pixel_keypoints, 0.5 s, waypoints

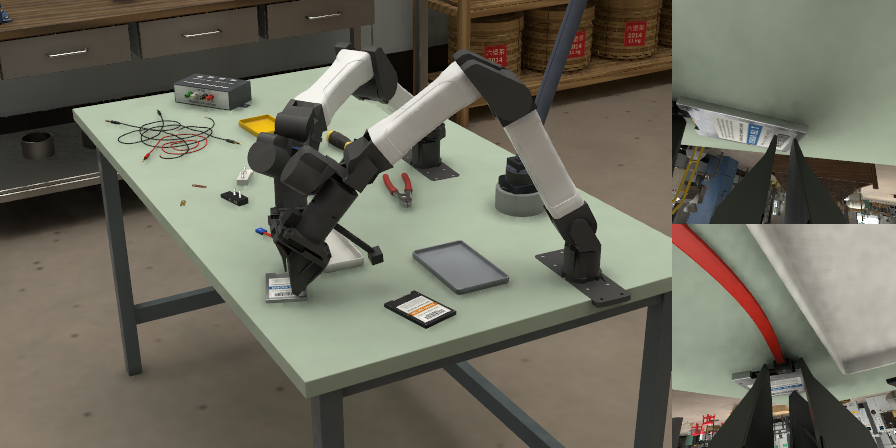R -74 73 1896, 6 98 -19, 100 -5 5, 29. L -64 107 1804, -59 77 26, 15 41 -90, 14. Camera 860, -3 -91 -41

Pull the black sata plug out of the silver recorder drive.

R455461500452560500465558500 L503511500462598501460586499
